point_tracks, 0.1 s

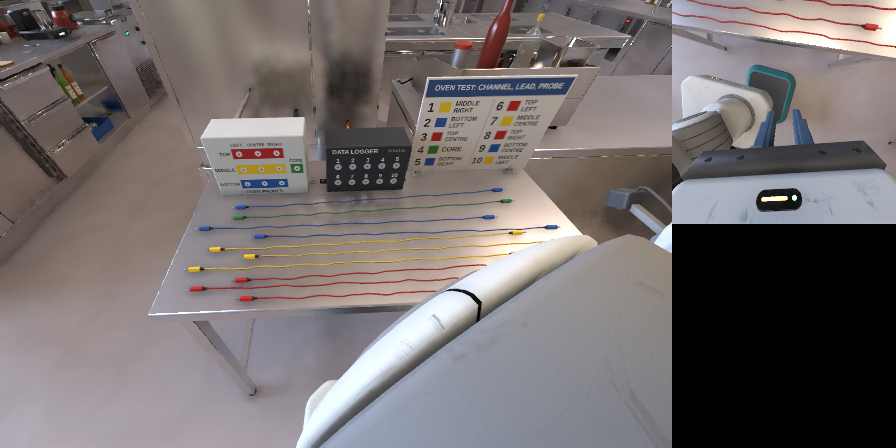R 350 125 391, -10 62 78, 96 -15 25, 24. Base. Head 3 46. Camera 591, 0 -70 -72
0: (668.6, 269.7, 0.298)
1: (569.2, 314.3, 0.386)
2: (591.6, 307.2, 0.397)
base: (0.000, 0.000, 0.000)
head: (0.054, 0.798)

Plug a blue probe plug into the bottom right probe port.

0: (661.6, 266.1, 0.303)
1: (564.4, 310.7, 0.391)
2: (586.5, 303.7, 0.402)
